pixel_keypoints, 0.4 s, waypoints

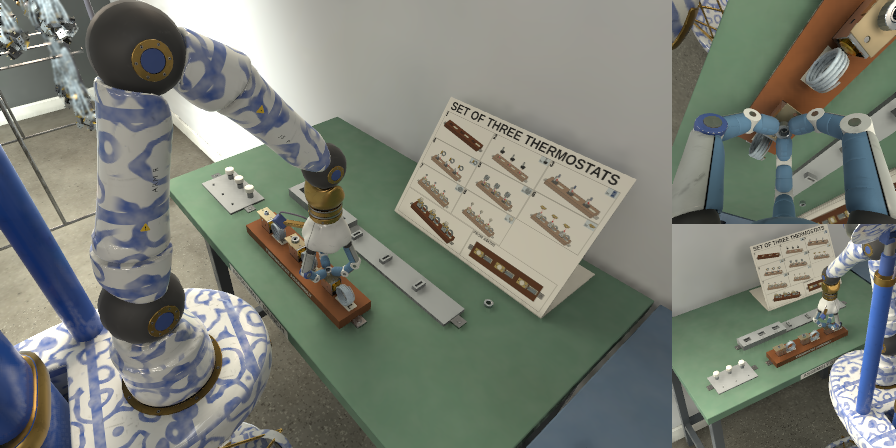R -16 97 883, 2 76 65, 71 -46 53, 13, tips 0 -14 132, 13 7 131, -12 7 132. Base. Camera 1559, -2 -76 -65

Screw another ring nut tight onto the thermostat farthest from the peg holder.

R488503500486571511496571490t500504498i495498497m505496496 B500500500
